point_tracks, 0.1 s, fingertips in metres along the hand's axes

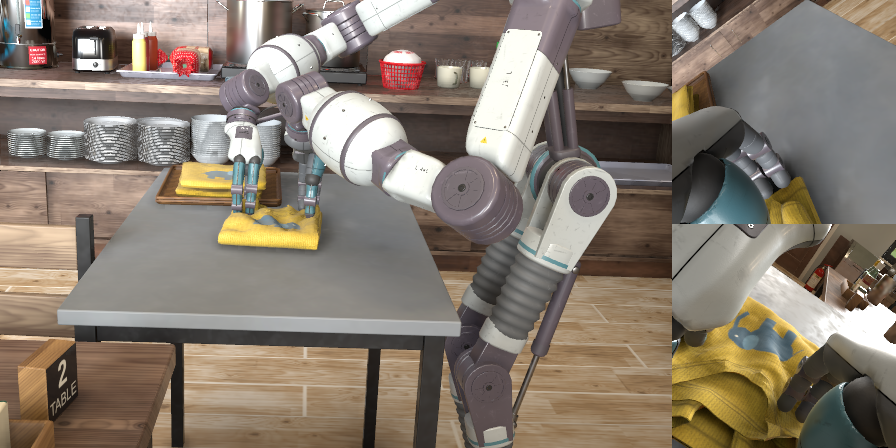R -183 -42 1741, -5 98 19, 3 19 -98, 63, tips 21 16 153, 30 99 155, 6 100 155. L -54 -38 1740, -4 99 16, 3 16 -99, 63, tips 21 -16 153, 30 -99 154, 6 -100 154. Base. Camera 487, 5 -96 -28
0: (247.9, 144.5, 1.719)
1: (247.7, 199.4, 1.781)
2: (244.6, 205.9, 1.700)
3 thumb: (0.021, 0.016, 0.153)
4 index: (0.030, 0.099, 0.155)
5 middle: (0.006, 0.100, 0.155)
10: (311.4, 146.5, 1.721)
11: (309.1, 207.5, 1.699)
12: (309.0, 202.0, 1.781)
13 thumb: (0.021, -0.016, 0.153)
14 index: (0.030, -0.099, 0.154)
15 middle: (0.006, -0.100, 0.154)
base: (0.000, 0.000, 0.000)

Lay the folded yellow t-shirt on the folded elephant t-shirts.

0: (247.7, 146.4, 1.719)
1: (247.5, 201.2, 1.782)
2: (244.5, 207.8, 1.701)
3 thumb: (0.022, 0.017, 0.153)
10: (311.2, 148.3, 1.721)
11: (308.9, 209.4, 1.699)
12: (308.8, 203.8, 1.781)
15 middle: (0.006, -0.099, 0.154)
